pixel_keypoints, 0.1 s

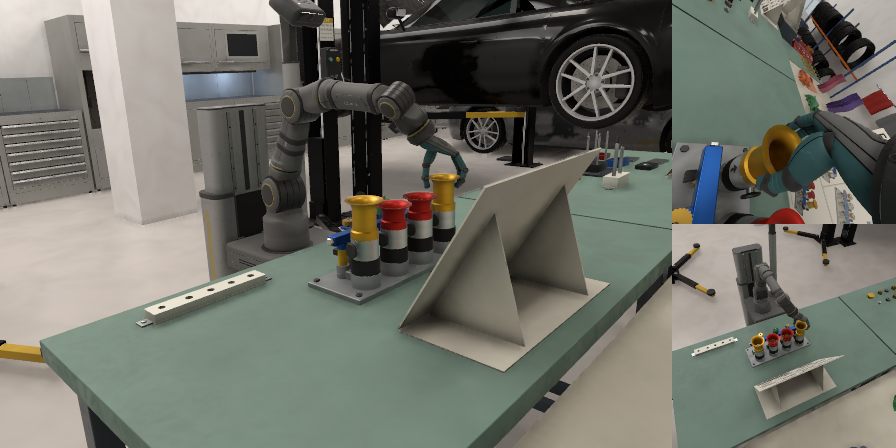R 242 -93 1189, 5 96 27, 99 -8 8, 57, tips 15 3 104, 19 78 105, 3 68 105. Base. Camera 419, -4 -96 -28

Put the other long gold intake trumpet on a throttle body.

R606356499586438499626433500t499490500i499509499m500515500 B500500500
